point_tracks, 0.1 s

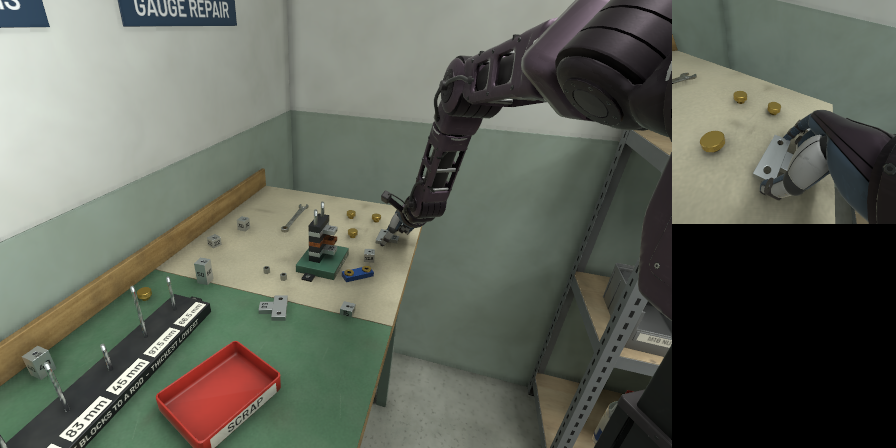R 130 29 979, -47 70 54, 31 -44 84, 39, tips 13 4 104, 12 74 105, 5 38 52, -9 36 47, -18 35 43. Base. Camera 1344, 2 -88 -47
0: (412.7, 199.7, 0.914)
1: (383.3, 239.8, 0.954)
2: (388.0, 229.0, 1.003)
3: (0.013, 0.004, 0.104)
4: (0.012, 0.074, 0.105)
5: (0.005, 0.038, 0.052)
6: (-0.009, 0.036, 0.047)
7: (-0.018, 0.035, 0.043)
base: (0.000, 0.000, 0.000)

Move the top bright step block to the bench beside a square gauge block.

0: (412.7, 200.3, 0.914)
1: (383.0, 240.6, 0.952)
2: (388.0, 229.1, 1.005)
3: (0.013, 0.000, 0.104)
4: (0.012, 0.077, 0.105)
